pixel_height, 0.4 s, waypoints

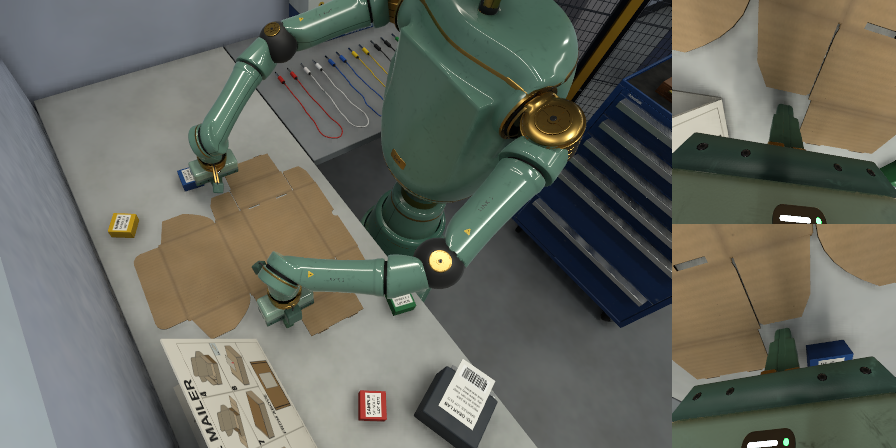R -235 932 696, -6 99 11, -86 0 -51, 0. L -19 932 324, 6 99 -10, 87 0 50, 0. Base. Camera 945, 8 84 54, 100 -10 0

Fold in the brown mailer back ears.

R219190011500500500500 L282313011500500500500 B500500500
